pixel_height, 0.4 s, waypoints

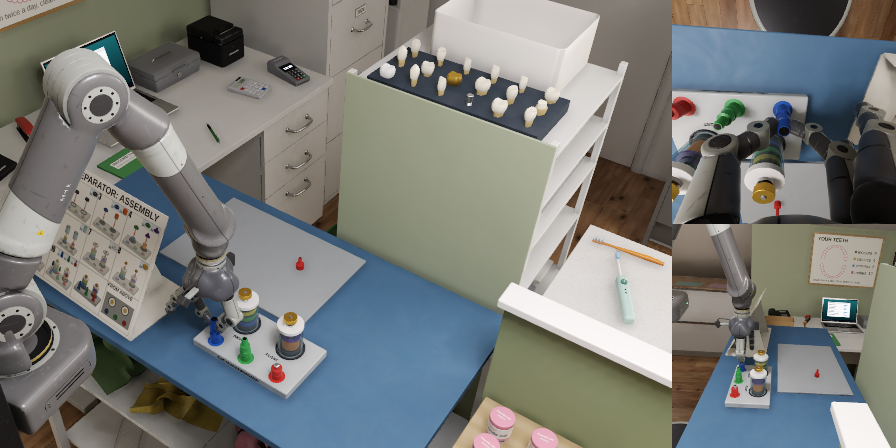R -212 1189 1121, -3 100 2, -83 -4 56, 9, tips 0 -18 174, 30 100 175, 0 15 176, -30 95 176. Base. Camera 1274, 3 63 78, 100 -4 0

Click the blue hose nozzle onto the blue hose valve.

R214324072500500500491t500521490i500500500m500468483r500500500 B500500500
